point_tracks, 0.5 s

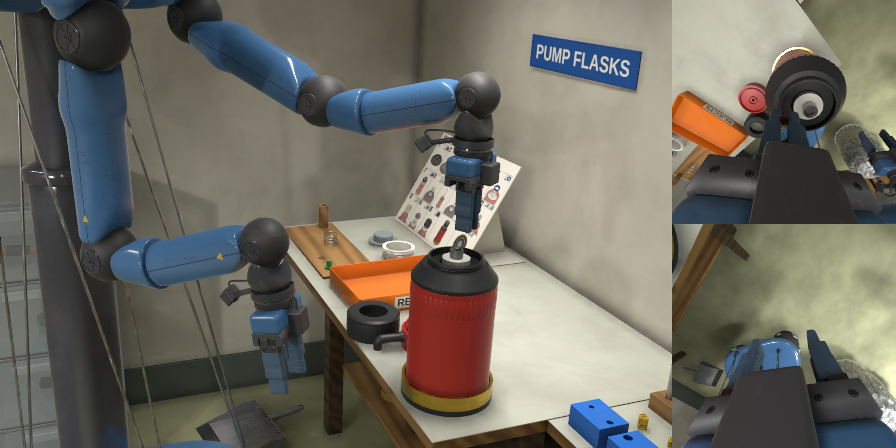R -76 240 1193, 14 95 27, -34 30 -89, 60. L 228 -2 1309, -2 94 33, -60 26 -76, 13. Base. Camera 735, 2 -94 -33
0: (274.6, 304.4, 1.161)
1: (296.7, 362.5, 1.229)
2: (276.7, 386.7, 1.158)
10: (471.3, 155.0, 1.268)
11: (461.3, 224.4, 1.296)
12: (470.1, 219.6, 1.321)
base: (0.000, 0.000, 0.000)

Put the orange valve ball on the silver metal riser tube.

0: (274.4, 304.3, 1.161)
1: (296.5, 362.4, 1.229)
2: (276.6, 386.6, 1.158)
10: (462.1, 164.5, 1.239)
11: (452.5, 235.0, 1.268)
12: (461.6, 230.8, 1.289)
